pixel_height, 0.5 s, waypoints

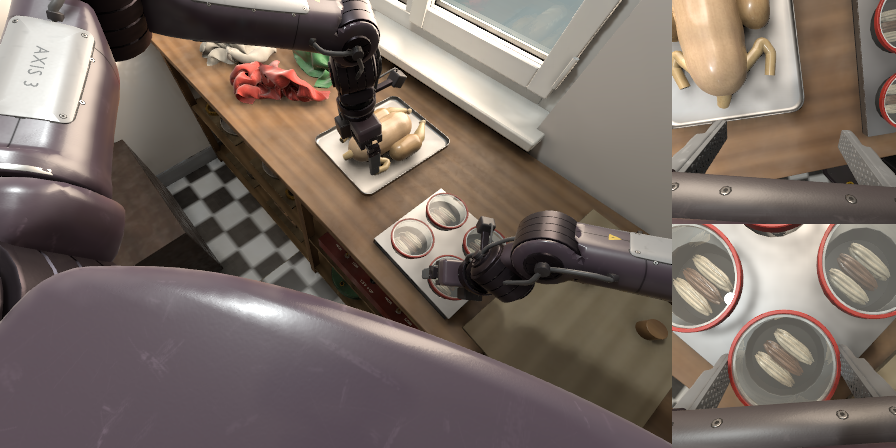R 249 609 190, 3 96 27, 99 0 -10, 98. L 59 500 452, 16 99 7, 40 0 -92, 110. Base. Camera 659, 0 89 46, 100 0 0

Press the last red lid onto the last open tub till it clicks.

R451275056500500500492 L361149160500500500500 B500500500
